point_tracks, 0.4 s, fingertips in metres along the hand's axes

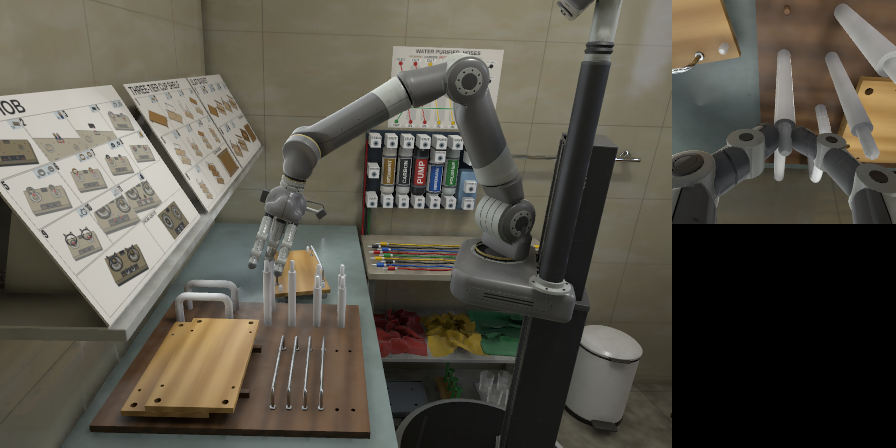R -166 69 1159, -33 89 31, 0 33 -94, 6, tips 0 -15 176, 30 123 158, 0 14 178, -30 123 159. Camera 647, 3 -94 -33
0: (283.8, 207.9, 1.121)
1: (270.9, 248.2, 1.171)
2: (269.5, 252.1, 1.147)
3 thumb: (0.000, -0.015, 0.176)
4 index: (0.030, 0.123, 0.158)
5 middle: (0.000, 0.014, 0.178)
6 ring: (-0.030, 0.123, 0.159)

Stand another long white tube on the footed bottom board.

0: (283.8, 196.4, 1.116)
1: (270.7, 237.8, 1.163)
2: (269.6, 240.7, 1.144)
3 thumb: (0.000, -0.005, 0.172)
4 index: (0.030, 0.110, 0.168)
5 middle: (0.000, -0.001, 0.172)
6 ring: (-0.030, 0.110, 0.169)
